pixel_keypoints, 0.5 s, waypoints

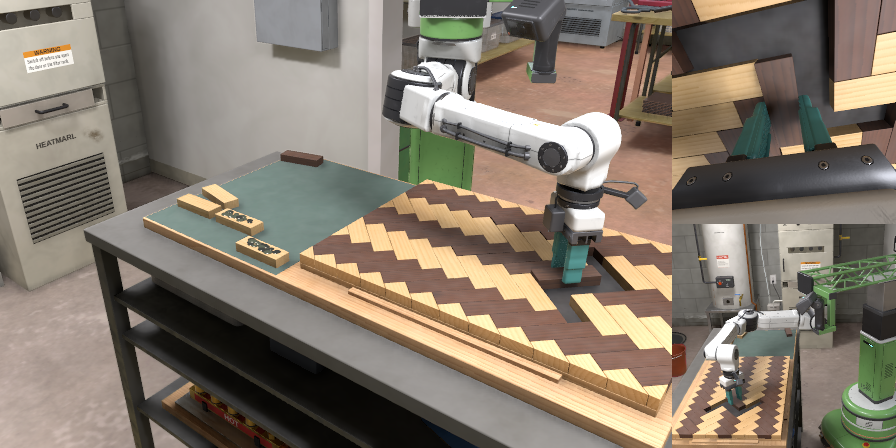R 382 74 1054, 2 89 45, 10 45 -89, 34. Base. Camera 618, -2 -89 -45

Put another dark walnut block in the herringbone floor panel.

R737468500719551505736581495 B500500500
